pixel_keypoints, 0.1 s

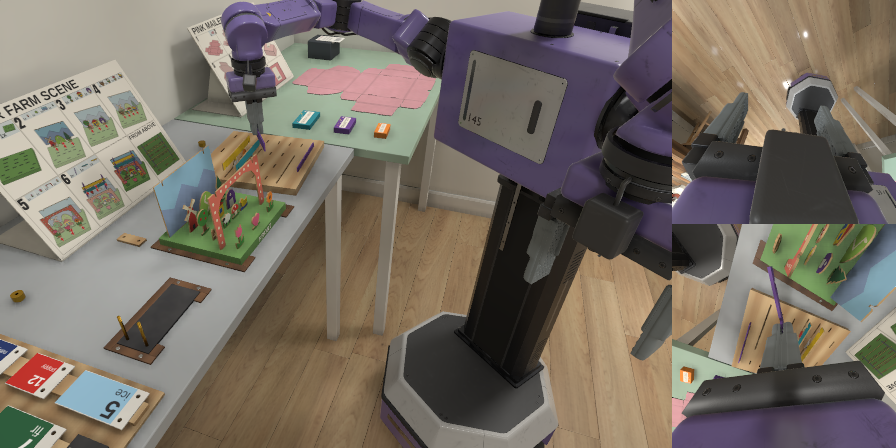R -177 -215 1004, 1 80 60, -94 21 -27, 2. L 224 68 396, 0 81 59, -55 -50 67, 94. Base. Camera 595, 0 -81 -59

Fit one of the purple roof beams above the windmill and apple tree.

R389281430400365435393368433 L807439499697559499817679500 B500500500
